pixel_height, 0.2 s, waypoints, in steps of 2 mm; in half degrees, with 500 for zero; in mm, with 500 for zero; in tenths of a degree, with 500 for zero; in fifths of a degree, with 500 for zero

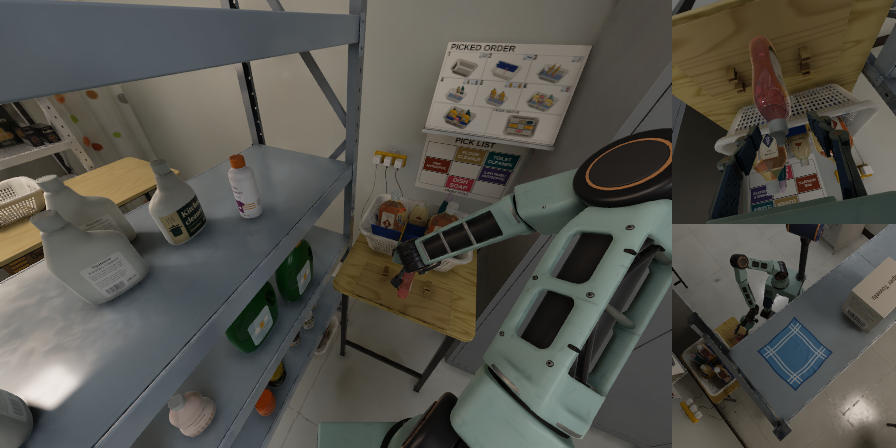R 253 618 549, 26 74 62, -92 -2 40, 73. Base. Head 0 40. Camera 1536, 0 65 76, 100 0 0

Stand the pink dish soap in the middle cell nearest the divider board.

R409257459500535500500 B500500500 E502499
